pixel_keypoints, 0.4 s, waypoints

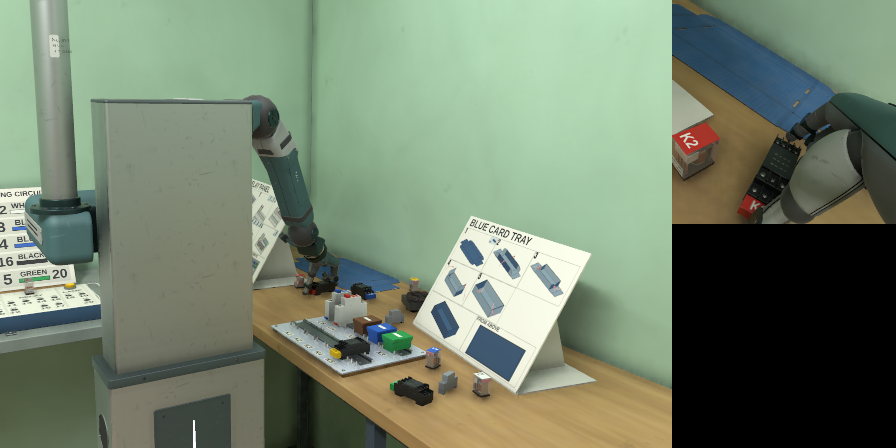R -41 174 1929, -17 87 46, 77 -18 62, 65, tips 15 -8 124, 15 101 125, 6 43 74. Base. Camera 556, 2 -98 -19

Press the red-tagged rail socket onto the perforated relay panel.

R492536500474595502495587498t500507500i500493500m500500499 B500500500
